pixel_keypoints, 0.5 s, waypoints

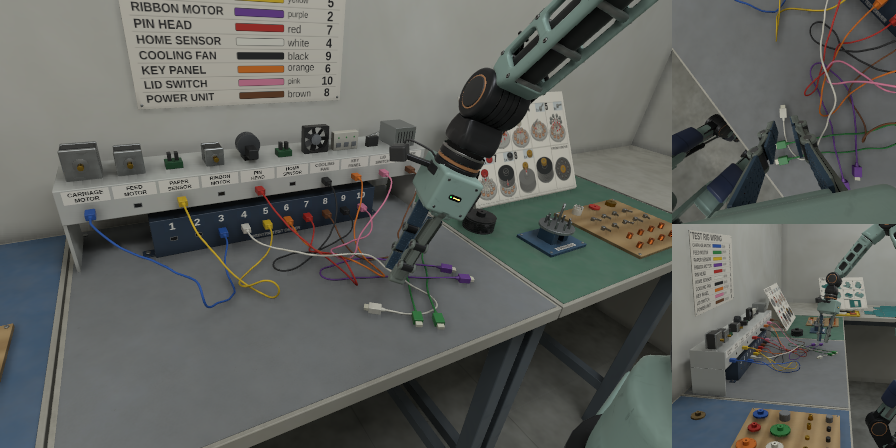R 102 66 645, -38 81 44, -4 -49 87, 25. Base. Camera 1263, 6 -87 -49

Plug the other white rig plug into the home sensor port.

R577532539544625547546600544 B500500500
